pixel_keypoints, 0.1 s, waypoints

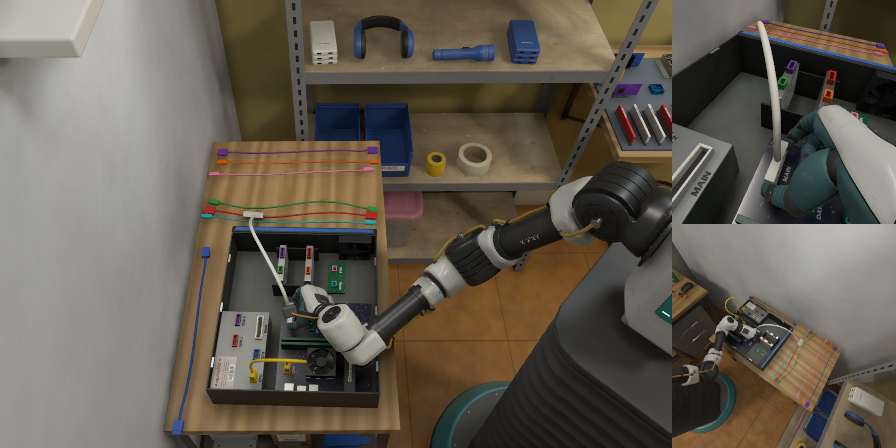R -99 209 1309, -50 49 71, 1 -82 57, 29, tips 18 17 124, 14 77 125, 6 45 62, -10 43 56, -22 42 51. Base. Camera 1215, 0 -59 -81

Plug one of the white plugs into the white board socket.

R482602502457644504458623499t501499500i500501500m500500500r501500501l500500500 B500500500
